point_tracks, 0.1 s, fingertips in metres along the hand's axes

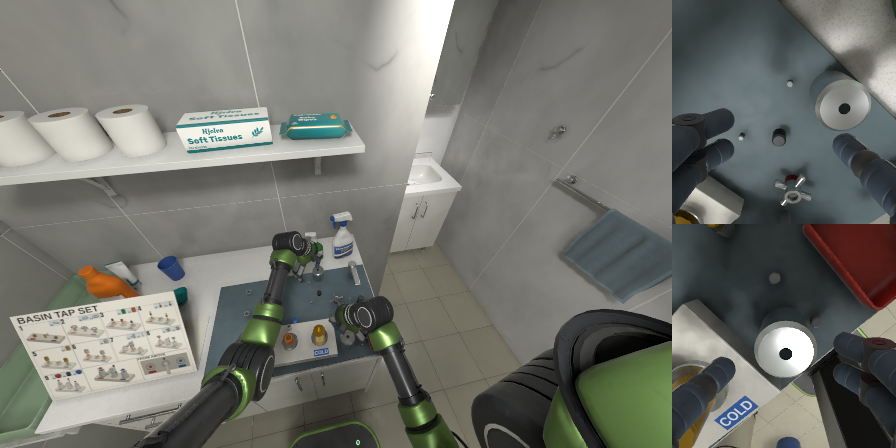R 40 369 757, 1 72 69, 88 31 -35, 68, tips 0 -43 146, 12 42 147, -12 42 147. L -107 192 904, -1 74 67, 68 -49 55, 68, tips 0 43 145, 12 -42 147, -12 -42 146. Base. Camera 1792, 0 -73 -69
0: (347.8, 316.6, 0.674)
1: (335.4, 325.9, 0.773)
2: (358.8, 338.5, 0.742)
3 thumb: (0.000, -0.043, 0.146)
4 index: (0.012, 0.042, 0.147)
5 middle: (-0.012, 0.042, 0.147)
10: (306.1, 251.1, 0.823)
11: (316.4, 264.2, 0.928)
12: (300.2, 277.4, 0.880)
13 thumb: (0.000, 0.043, 0.145)
14 index: (0.012, -0.042, 0.147)
15 middle: (-0.012, -0.042, 0.146)
base: (0.000, 0.000, 0.000)

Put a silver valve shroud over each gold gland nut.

0: (347.7, 316.6, 0.675)
1: (335.3, 325.9, 0.773)
2: (358.8, 338.5, 0.742)
10: (314.0, 246.6, 0.868)
11: (322.3, 258.9, 0.975)
12: (308.5, 272.3, 0.923)
13 thumb: (0.000, 0.044, 0.145)
14 index: (0.012, -0.042, 0.146)
15 middle: (-0.012, -0.043, 0.146)
